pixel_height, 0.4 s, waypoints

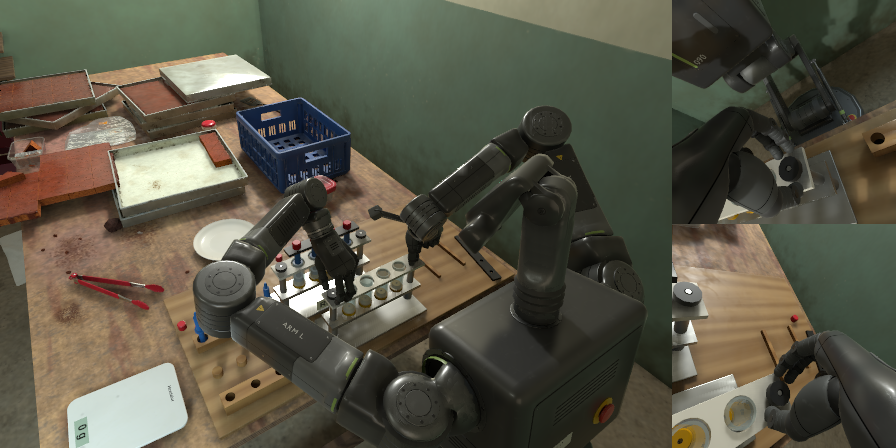R 195 715 783, 0 100 0, 32 0 95, 34, tips 15 22 124, 24 71 125, 7 71 125, -10 42 63, -22 40 57. L -3 714 658, 0 100 0, -66 0 75, 34, tips 15 -22 124, 24 -71 126, 6 -71 125, -10 -40 63, -22 -40 56. Base. Camera 886, 0 62 78, 100 -1 0

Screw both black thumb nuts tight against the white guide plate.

R413253173499408500499t500500500i500500500m500500500r500499502l501499502 L332290174500408500501t500500500i500500500m500500500r500499502l500500502 B500500500
